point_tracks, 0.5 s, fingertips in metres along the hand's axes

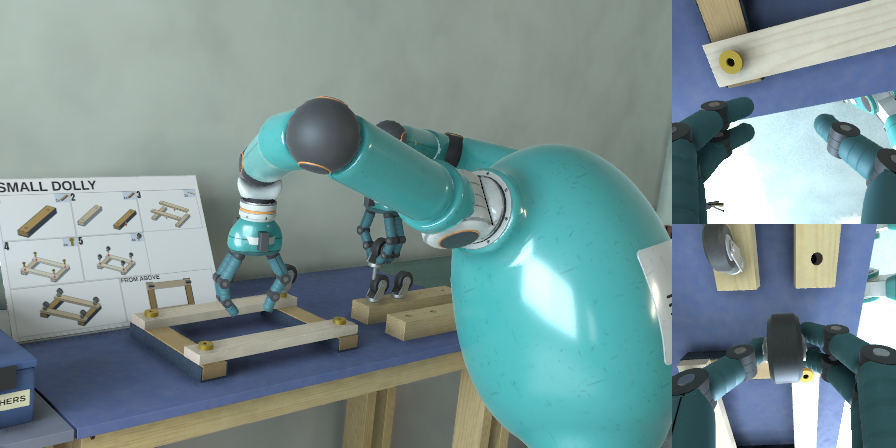R 84 61 1646, -8 98 19, 65 20 -73, 20, tips 0 -19 145, 12 19 146, -12 19 146. L -142 132 1350, -10 97 23, 90 0 43, 47, tips 0 33 145, 12 -31 146, -12 -31 146. Base. Camera 535, 9 -98 -19
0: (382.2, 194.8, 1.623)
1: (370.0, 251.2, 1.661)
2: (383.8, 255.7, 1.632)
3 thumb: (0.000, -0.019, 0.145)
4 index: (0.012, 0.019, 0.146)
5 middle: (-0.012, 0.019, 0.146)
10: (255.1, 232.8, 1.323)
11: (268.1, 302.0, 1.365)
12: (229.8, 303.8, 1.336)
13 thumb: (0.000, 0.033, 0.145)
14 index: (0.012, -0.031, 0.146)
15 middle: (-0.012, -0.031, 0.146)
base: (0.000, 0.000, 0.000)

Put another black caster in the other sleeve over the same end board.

0: (353.3, 208.1, 1.539)
1: (343.5, 268.1, 1.572)
2: (352.6, 271.3, 1.553)
3 thumb: (0.000, 0.003, 0.135)
4 index: (0.012, 0.001, 0.139)
5 middle: (-0.012, 0.001, 0.139)
10: (255.1, 232.8, 1.323)
11: (268.3, 302.0, 1.365)
12: (229.7, 303.9, 1.336)
